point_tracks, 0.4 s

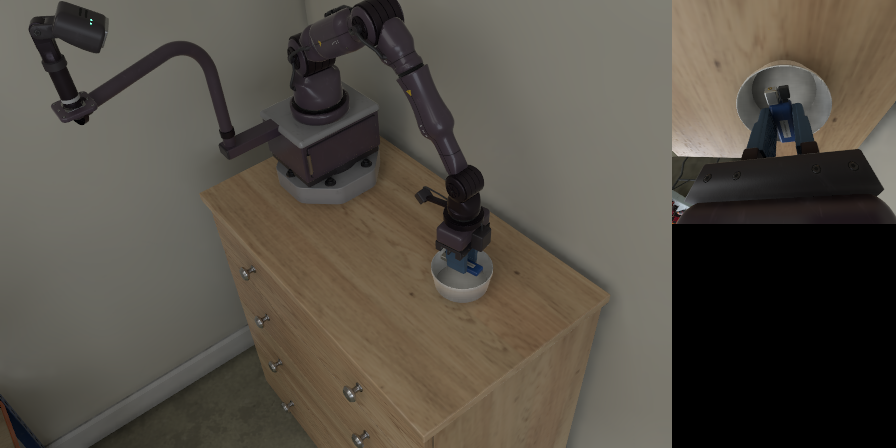R 232 64 1218, 11 72 68, 65 -57 50, 23. Camera 969, -11 -72 -68
0: (462.7, 209.9, 1.136)
1: (454.5, 264.8, 1.207)
2: (467.5, 250.9, 1.229)

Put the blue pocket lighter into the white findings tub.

0: (462.7, 225.9, 1.162)
1: (456.2, 277.2, 1.235)
2: (466.0, 266.6, 1.252)
